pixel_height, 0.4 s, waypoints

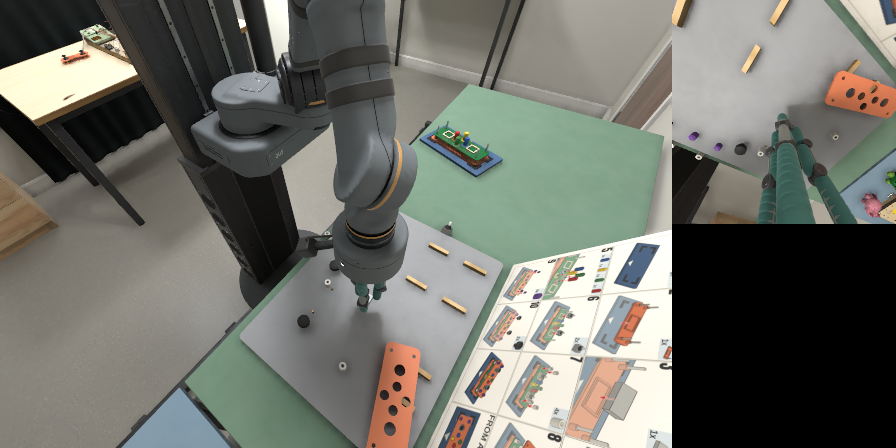R 28 512 239, 0 100 0, 66 0 -75, 23. Base. Camera 572, -4 78 62, 100 5 0

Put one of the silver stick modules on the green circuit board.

R388249070500514501490 B500501500
